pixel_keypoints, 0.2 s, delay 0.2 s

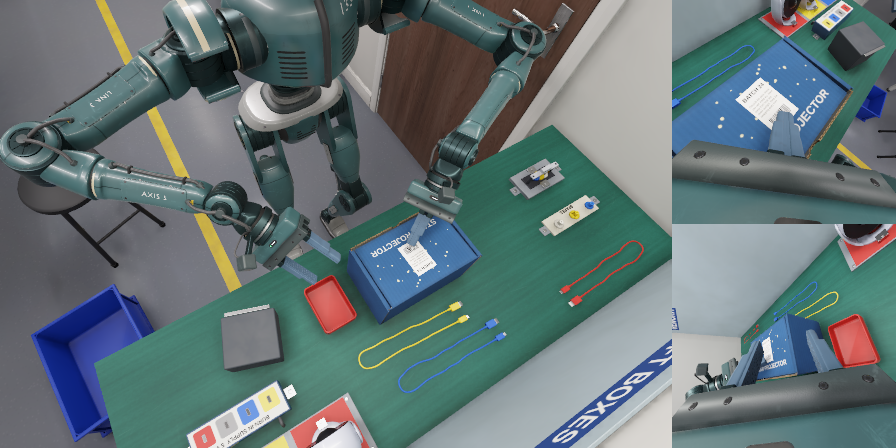R -26 81 688, 77 56 31, -64 63 44, 60. L 170 34 807, -36 86 36, -87 -45 21, 0. Base. Camera 897, 2 -44 -90

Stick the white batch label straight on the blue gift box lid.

R433510501 L618414469580485471611502461 B500500500
